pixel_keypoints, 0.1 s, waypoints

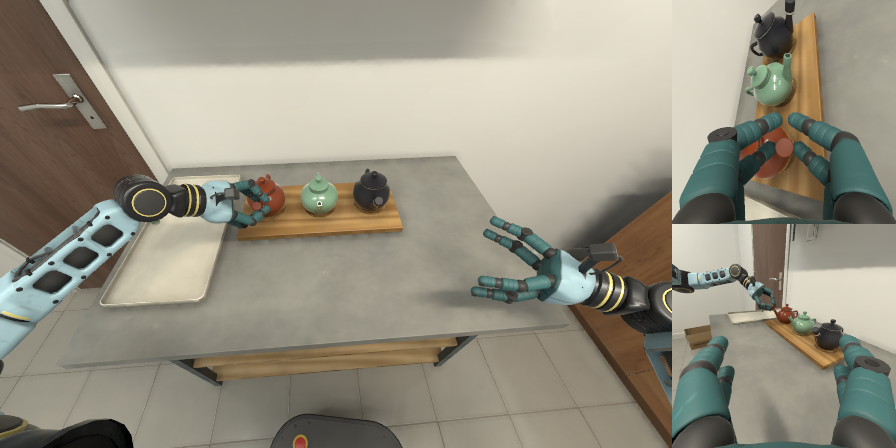R 267 55 440, -88 -30 38, 47 -71 53, 112, tips 19 -66 131, 19 66 131, -19 66 131, -19 -66 131. L -174 -44 581, 62 -1 79, 9 99 -6, 5, tips 19 12 129, 19 -9 128, -19 -16 131, -19 17 130. Base. Camera 530, 0 -67 -74

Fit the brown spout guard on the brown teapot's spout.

R736585500645593500656505499 L374467524425477521424466520t500500501i500500500m500507498r500492497 B500500500
